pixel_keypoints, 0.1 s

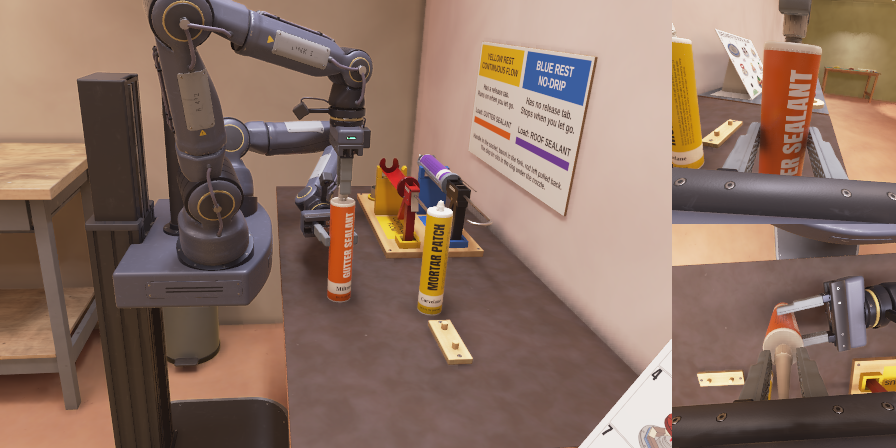R 15 -76 1070, -4 93 36, -15 -37 92, 26. L 8 30 1119, 29 35 -89, -96 7 -28, 48. Base. Camera 559, 4 -93 -36

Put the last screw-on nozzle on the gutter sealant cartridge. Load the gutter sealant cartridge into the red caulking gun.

R508350500514446504499437496 L487491500488522501518519499 B500500500
